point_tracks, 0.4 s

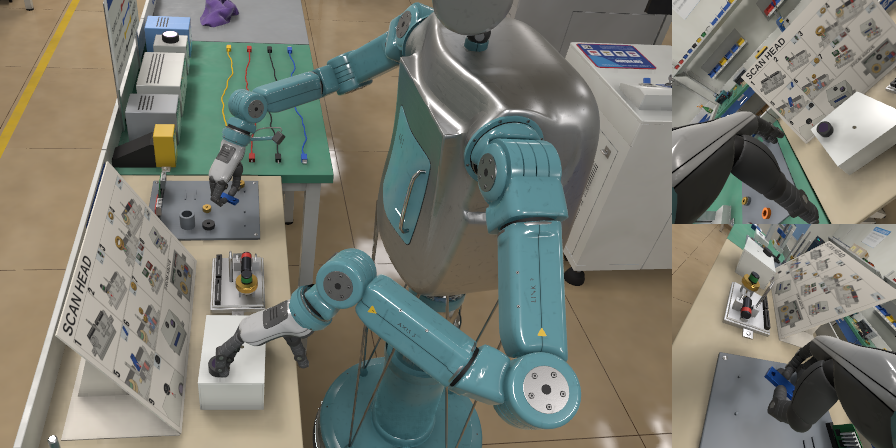R -252 -53 1457, -9 76 64, -49 53 -69, 4, tips 18 32 106, 19 59 108, 7 45 63. L -109 212 964, -9 77 64, 99 0 15, 96, tips 15 12 123, 21 -106 124, 4 -107 125. Base. Camera 1775, 9 -76 -64
0: (224.4, 156.7, 1.379)
1: (228.8, 197.2, 1.465)
2: (222.3, 202.6, 1.448)
3: (0.018, 0.032, 0.106)
4: (0.019, 0.059, 0.108)
5: (0.007, 0.045, 0.063)
10: (265.3, 308.4, 0.888)
11: (301.6, 360.7, 0.973)
12: (224.9, 363.5, 0.956)
13: (0.015, 0.012, 0.123)
14: (0.021, -0.106, 0.124)
15: (0.004, -0.107, 0.125)
base: (0.000, 0.000, 0.000)

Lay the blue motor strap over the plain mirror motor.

0: (234.1, 182.0, 1.313)
1: (236.2, 223.1, 1.398)
2: (233.4, 228.8, 1.382)
3: (0.018, 0.035, 0.105)
4: (0.019, 0.054, 0.105)
